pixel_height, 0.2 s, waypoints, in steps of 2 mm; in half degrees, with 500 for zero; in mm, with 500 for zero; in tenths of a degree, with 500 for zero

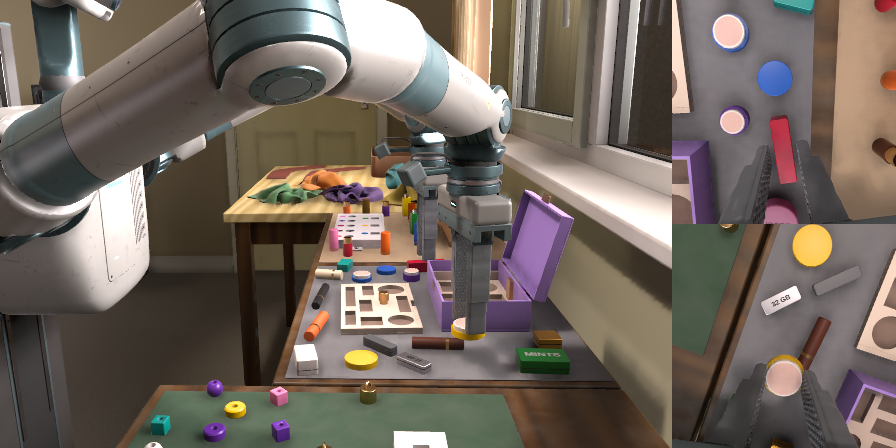R 166 303 730, 0 100 0, -16 0 99, 37. L 165 321 1097, 0 100 0, -9 0 100, 28. Base. Camera 1091, 0 23 97, 100 2 0

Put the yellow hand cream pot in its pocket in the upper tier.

R447286406500500500494 L425251385 B500500500
